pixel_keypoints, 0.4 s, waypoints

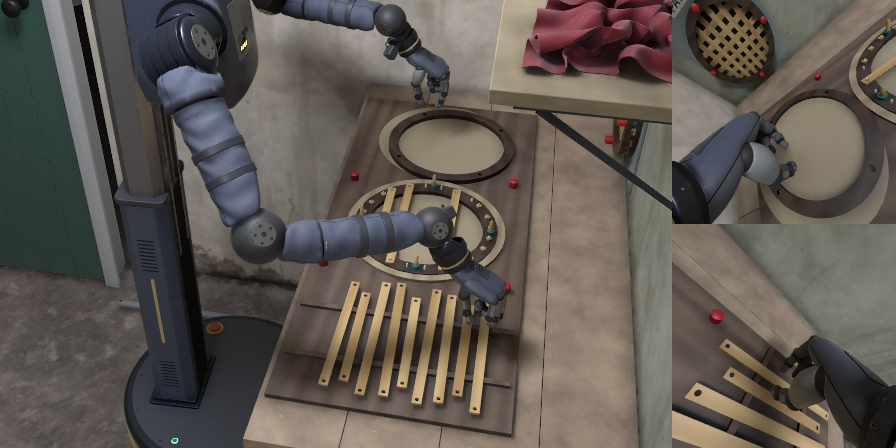R 271 178 1710, -3 85 52, 98 13 -17, 12, tips 15 28 125, 15 66 126, 6 43 74, -10 40 66, -21 39 59. L 225 -292 2185, 1 77 64, -98 -13 17, 12, tips 15 -28 124, 15 -66 126, 6 -44 74, -10 -40 66, -21 -39 60. Base. Camera 1285, -1 -77 -63

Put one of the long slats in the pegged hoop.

R654591483640669483654672484t500499500i500499500m500499500r500499500l499500500 L595250500585316500601318500t500500500i500500500m500500500r500500499l501500499 B500500500
